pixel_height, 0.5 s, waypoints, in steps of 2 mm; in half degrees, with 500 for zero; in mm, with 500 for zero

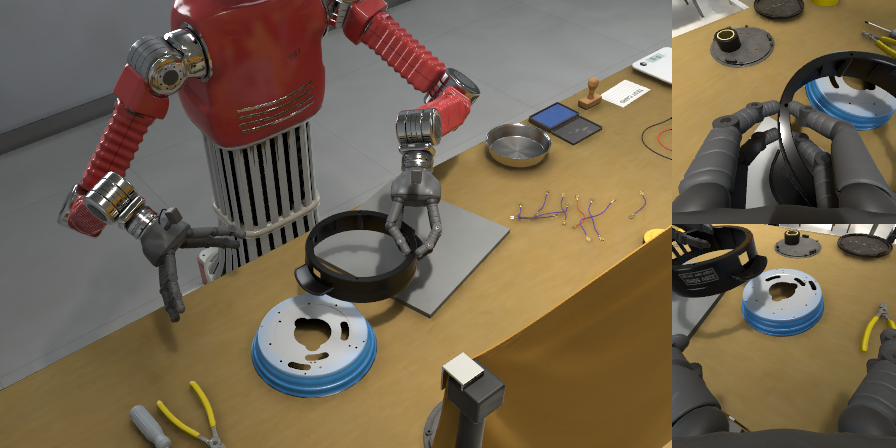R -262 928 969, 76 54 -36, -43 0 -91, 126, tips 18 -101 127, 18 103 128, -18 101 129, -18 -102 129. L 97 916 1012, -10 62 -78, -99 0 13, 7, tips 18 11 146, 18 -12 146, -18 -11 146, -18 2 144. Camera 1781, -3 64 77, 100 5 0

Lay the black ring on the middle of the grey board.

R214278427500500500500t500500499i500500500m500501499r500500500 L449215424501500501493t500470481i500539473m500538474r500478487
